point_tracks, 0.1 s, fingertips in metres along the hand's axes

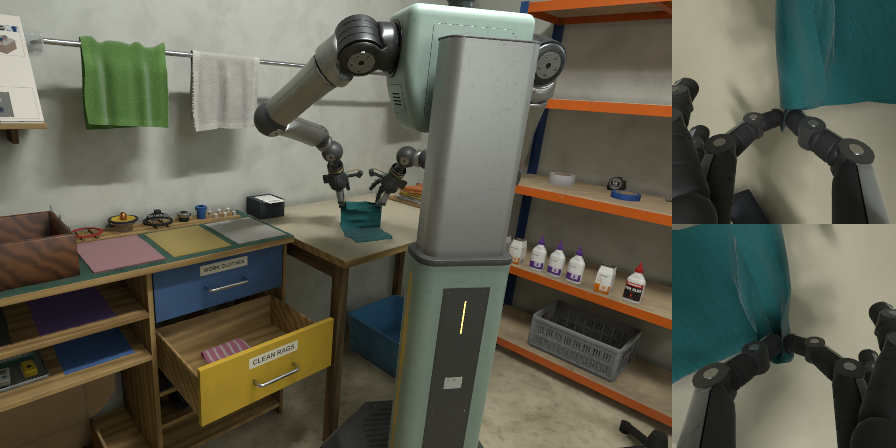R 163 -86 1744, -39 65 65, 2 -70 71, 0, tips 0 -11 143, 23 78 145, 0 7 144, -23 78 145. L 24 -90 1739, 16 71 69, -1 70 -72, 0, tips 0 10 144, 23 -78 145, 0 -7 145, -23 -78 145. Base. Camera 1286, 6 -96 -29
0: (391.1, 178.8, 1.666)
1: (376.9, 202.6, 1.737)
2: (376.6, 199.2, 1.751)
3 thumb: (0.000, -0.011, 0.143)
4 index: (0.023, 0.078, 0.145)
5 middle: (0.000, 0.007, 0.144)
6 ring: (-0.023, 0.078, 0.145)
10: (336.4, 175.8, 1.656)
11: (341.3, 201.6, 1.732)
12: (341.3, 198.2, 1.746)
13 thumb: (0.000, 0.010, 0.144)
14 index: (0.023, -0.078, 0.145)
15 middle: (0.000, -0.007, 0.145)
16 ring: (-0.023, -0.078, 0.145)
base: (0.000, 0.000, 0.000)

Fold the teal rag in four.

0: (390.6, 179.5, 1.679)
1: (376.2, 202.3, 1.754)
2: (376.0, 198.8, 1.767)
3 thumb: (0.000, 0.002, 0.137)
5 middle: (0.000, -0.012, 0.134)
6 ring: (-0.023, 0.077, 0.145)
10: (336.4, 176.2, 1.670)
11: (341.0, 201.1, 1.749)
12: (341.0, 197.5, 1.763)
13 thumb: (0.000, 0.006, 0.141)
15 middle: (0.000, 0.002, 0.141)
